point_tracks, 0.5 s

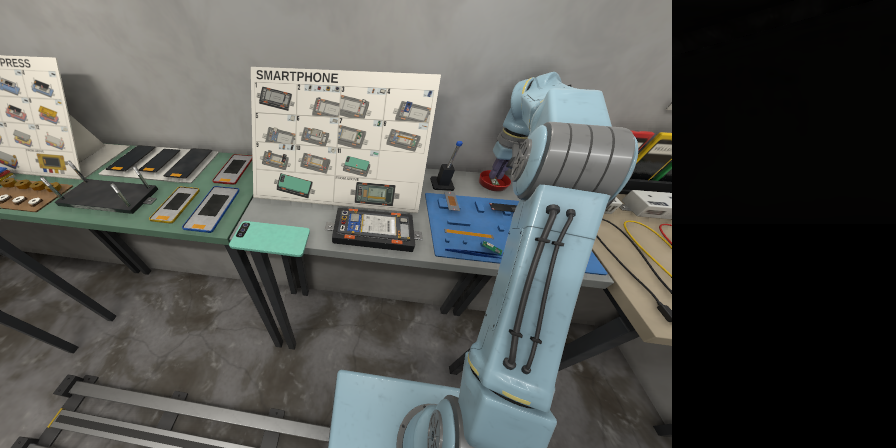R 432 -136 678, 0 70 72, 99 10 -10, 6. Base. Head 8 46. Camera 427, 0 -69 -72
0: (517.6, 129.9, 0.592)
1: (489.5, 172.3, 0.679)
2: (499.8, 173.0, 0.677)
base: (0.000, 0.000, 0.000)
head: (0.141, 0.802)

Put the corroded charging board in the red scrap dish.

0: (514.3, 135.0, 0.605)
1: (484.3, 175.7, 0.693)
2: (500.1, 176.9, 0.689)
